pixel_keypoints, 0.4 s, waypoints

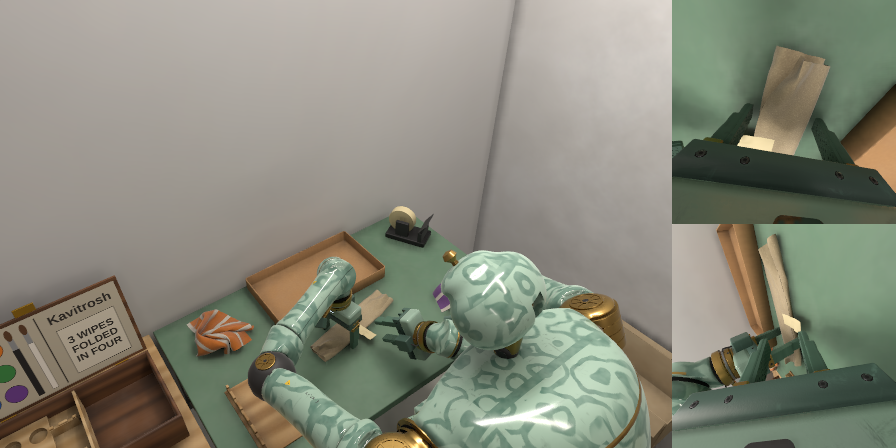R 117 253 1287, -63 4 77, 40 87 28, 40. L 10 276 1350, 4 77 64, -75 -40 53, 83. Base. Camera 1087, -4 -77 -64

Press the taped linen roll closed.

R585665500543640500552671500 L501615501489649500517677503 B500500500
